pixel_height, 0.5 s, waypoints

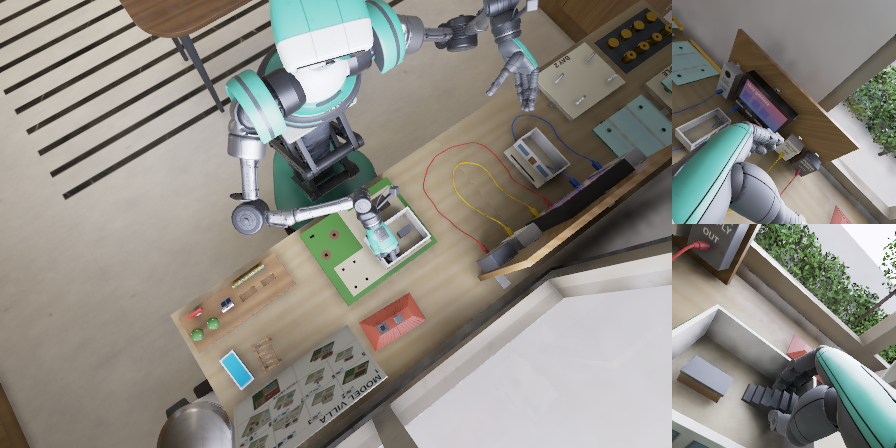R 169 1205 236, 9 98 -16, 56 -19 -81, 17, tips 15 29 124, 24 62 125, 7 62 125, -10 43 56, -22 41 51. L 437 835 542, -28 43 -86, -94 -29 16, 96, tips 15 12 123, 21 -106 124, 4 -106 125, -13 -107 122, -28 -104 102. Base. Camera 1261, 1 97 26, 100 -1 0

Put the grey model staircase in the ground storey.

R386248055500500500507t500496500i500503500m500503500r500500500l500500500 L510097426 B500500500
